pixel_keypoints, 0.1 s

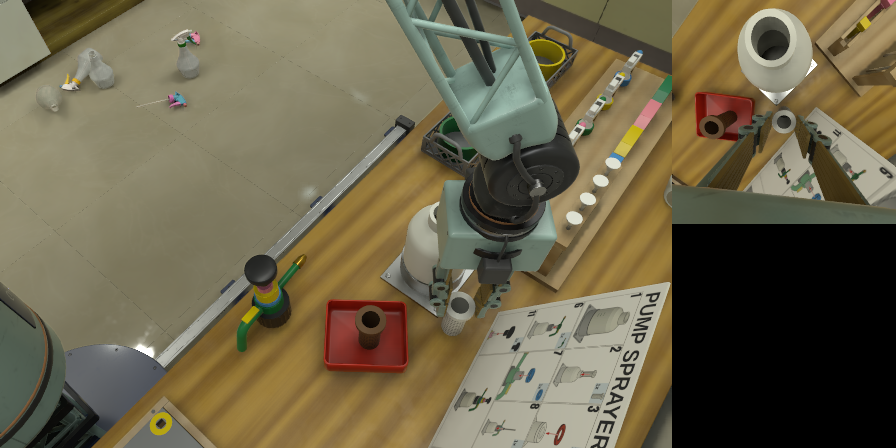R 188 115 807, 2 56 83, 100 3 -4, 45. Base. Camera 1597, -2 -56 -83

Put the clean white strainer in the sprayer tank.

R642544482605605484647607484
